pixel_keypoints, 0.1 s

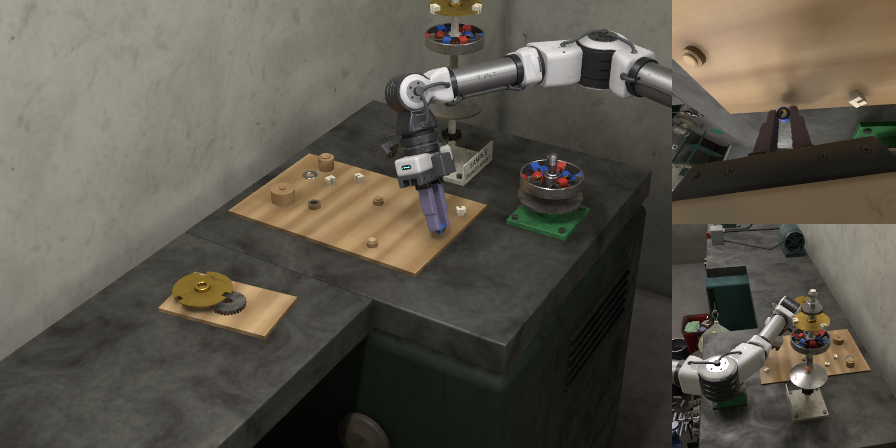R 173 -4 1820, 23 96 13, 58 -24 77, 17. Base. Camera 1856, -3 -85 -52

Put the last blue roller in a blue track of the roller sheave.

R571402507593502502605493498
